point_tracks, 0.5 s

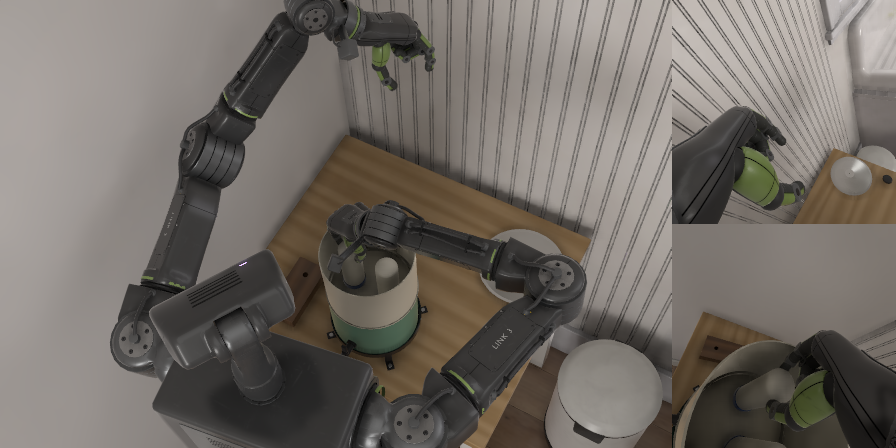R 25 47 1669, 10 50 86, -65 -62 44, 22, tips 15 21 124, 16 73 125, 6 44 67, -10 40 60, -21 39 54. L 122 -247 1434, 33 59 73, -89 46 3, 33, tips 15 -14 124, 15 -80 126, 6 -43 74, -10 -40 66, -21 -39 60. Base. Camera 1771, -10 -50 -86
0: (342.0, 215.7, 1.566)
1: (355.4, 254.7, 1.659)
2: (340.9, 240.7, 1.678)
3: (0.015, 0.021, 0.124)
4: (0.016, 0.073, 0.125)
5: (0.006, 0.044, 0.067)
6: (-0.010, 0.040, 0.060)
7: (-0.021, 0.039, 0.054)
10: (388.1, 17.0, 1.346)
11: (394.8, 80.2, 1.435)
12: (423.4, 65.3, 1.433)
13: (0.015, -0.014, 0.124)
14: (0.015, -0.080, 0.126)
15: (0.006, -0.043, 0.074)
16: (-0.010, -0.040, 0.066)
17: (-0.021, -0.039, 0.060)
base: (0.000, 0.000, 0.000)

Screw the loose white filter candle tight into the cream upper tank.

0: (342.5, 215.2, 1.566)
1: (346.7, 253.6, 1.663)
2: (349.8, 241.0, 1.676)
3: (0.018, 0.044, 0.118)
4: (0.018, 0.049, 0.118)
5: (0.006, 0.044, 0.063)
6: (-0.010, 0.041, 0.057)
7: (-0.021, 0.040, 0.052)
10: (387.7, 17.2, 1.346)
11: (394.5, 80.3, 1.435)
12: (423.0, 65.5, 1.433)
